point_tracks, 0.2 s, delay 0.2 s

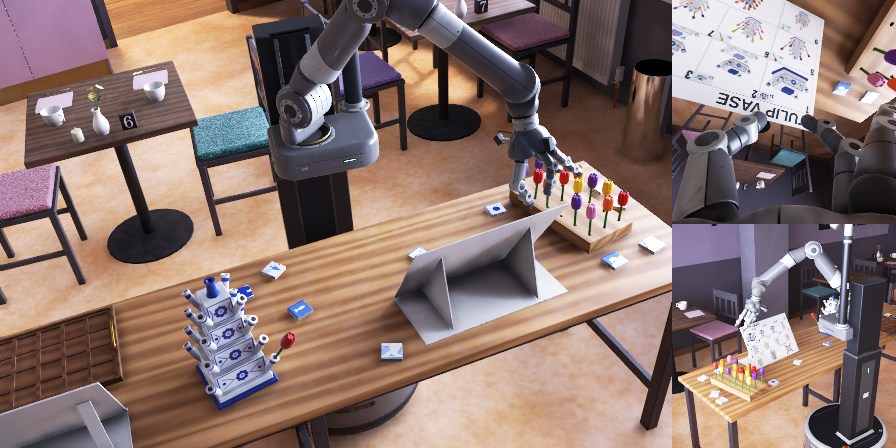R 498 -76 1676, 27 88 38, 78 -43 45, 46, tips 0 -36 176, 30 122 159, 0 34 178, -30 122 160. Base. Camera 1296, -10 -79 -60
0: (529.2, 147.0, 1.631)
1: (528.4, 197.8, 1.661)
2: (545.7, 186.7, 1.691)
3: (0.000, -0.036, 0.176)
4: (0.030, 0.122, 0.159)
5: (0.000, 0.034, 0.178)
6: (-0.030, 0.122, 0.160)
base: (0.000, 0.000, 0.000)

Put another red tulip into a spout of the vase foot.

0: (554.6, 143.5, 1.676)
1: (560.5, 191.9, 1.709)
2: (571.2, 178.0, 1.746)
3: (0.000, -0.035, 0.176)
4: (0.030, 0.126, 0.155)
5: (0.000, 0.033, 0.178)
6: (-0.030, 0.126, 0.156)
